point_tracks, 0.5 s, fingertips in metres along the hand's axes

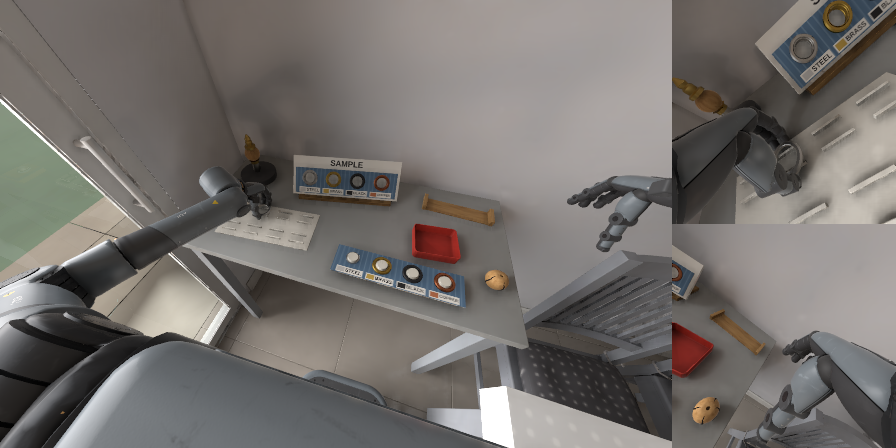R 509 -6 445, -1 63 77, 29 -74 61, 96, tips 17 -13 122, 29 106 123, 6 107 124, -18 107 121. L -256 -53 778, 0 64 77, -21 75 -62, 49, tips 17 -14 124, 27 -79 125, 6 -79 125, -13 -40 63. Base. Camera 594, 0 -63 -78
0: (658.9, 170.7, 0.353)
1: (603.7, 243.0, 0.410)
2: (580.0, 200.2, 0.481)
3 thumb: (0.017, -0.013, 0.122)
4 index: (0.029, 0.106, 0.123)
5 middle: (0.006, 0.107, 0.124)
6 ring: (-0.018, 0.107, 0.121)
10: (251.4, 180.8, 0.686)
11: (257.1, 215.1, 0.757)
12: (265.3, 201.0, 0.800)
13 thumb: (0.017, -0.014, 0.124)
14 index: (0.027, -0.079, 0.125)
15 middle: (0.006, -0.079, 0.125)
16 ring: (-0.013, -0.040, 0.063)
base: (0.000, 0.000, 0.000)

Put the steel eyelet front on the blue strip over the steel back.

0: (659.0, 170.7, 0.352)
1: (603.7, 243.0, 0.410)
2: (580.1, 200.2, 0.481)
3 thumb: (0.017, -0.014, 0.122)
4 index: (0.030, 0.106, 0.123)
10: (260.5, 177.3, 0.641)
11: (266.6, 212.3, 0.717)
12: (273.0, 200.7, 0.750)
13 thumb: (0.018, -0.021, 0.123)
14 index: (0.027, -0.075, 0.125)
15 middle: (0.006, -0.076, 0.124)
16 ring: (-0.013, -0.040, 0.059)
